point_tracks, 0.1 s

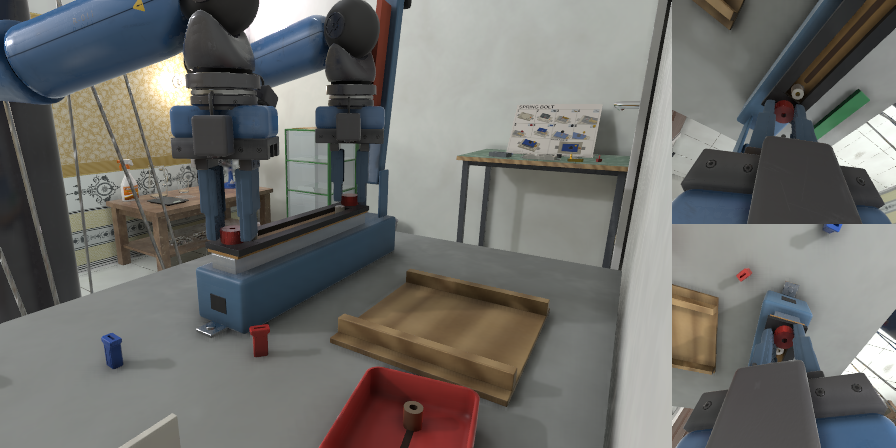R -109 3 452, 0 97 25, -99 -3 10, 25. L 21 -47 636, 0 97 26, -99 -3 11, 23. Base. Camera 224, 1 -97 -25
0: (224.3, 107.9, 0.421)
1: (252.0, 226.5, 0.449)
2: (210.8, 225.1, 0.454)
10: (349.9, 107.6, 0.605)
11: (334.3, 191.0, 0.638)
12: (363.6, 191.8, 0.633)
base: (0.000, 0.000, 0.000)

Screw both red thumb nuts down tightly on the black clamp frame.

0: (224.6, 107.9, 0.421)
1: (260.1, 225.6, 0.453)
2: (203.0, 225.9, 0.451)
10: (349.7, 107.7, 0.604)
11: (328.9, 191.7, 0.634)
12: (368.4, 191.6, 0.636)
